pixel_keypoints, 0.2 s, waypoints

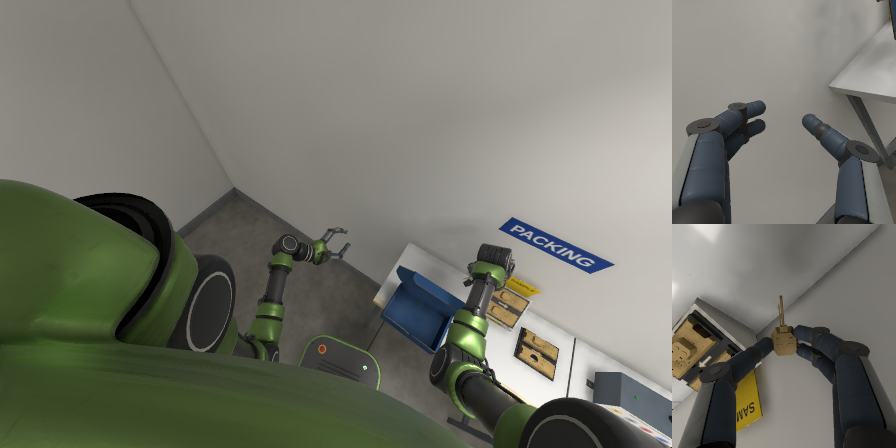R 542 198 862, 22 15 96, -35 -91 23, 22, tips 0 -19 146, 12 19 147, -12 20 147. L 33 58 868, 82 -39 42, 30 92 26, 40, tips 0 29 146, 12 -28 146, -12 -28 146. Base. Camera 964, 0 -54 -84

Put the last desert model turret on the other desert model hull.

R657585451649581455648569446t500505499i500496499m500494498 L481541500510533502505508499t500500500i500500500m500500500 B500500500
